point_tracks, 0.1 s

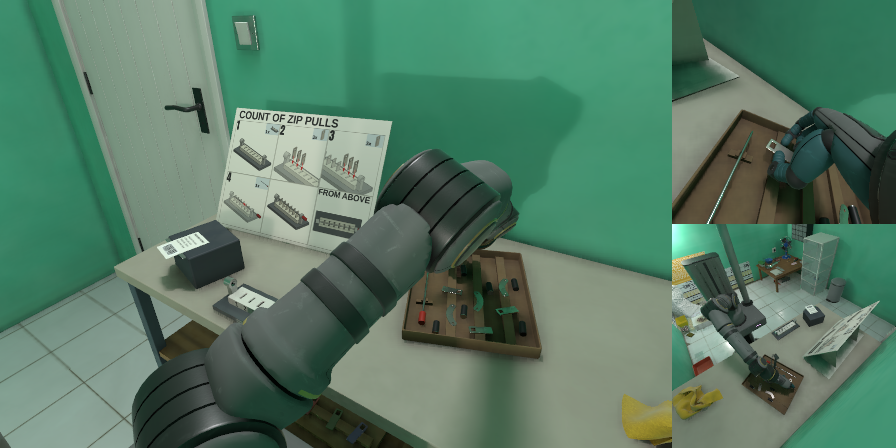R 231 67 846, -24 75 62, 46 -47 75, 5, tips 15 26 90, 15 50 91, 6 37 55. Base. Camera 507, -5 -87 -48
0: (477.1, 210.8, 0.772)
1: (448.4, 259.7, 0.837)
2: (451.6, 253.2, 0.855)
3: (0.015, 0.026, 0.090)
4: (0.015, 0.050, 0.091)
5: (0.006, 0.037, 0.055)
base: (0.000, 0.000, 0.000)

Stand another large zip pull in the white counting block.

0: (475.8, 209.1, 0.769)
1: (447.5, 257.9, 0.836)
2: (449.9, 252.5, 0.851)
3: (0.015, 0.030, 0.089)
4: (0.015, 0.047, 0.090)
5: (0.006, 0.038, 0.055)
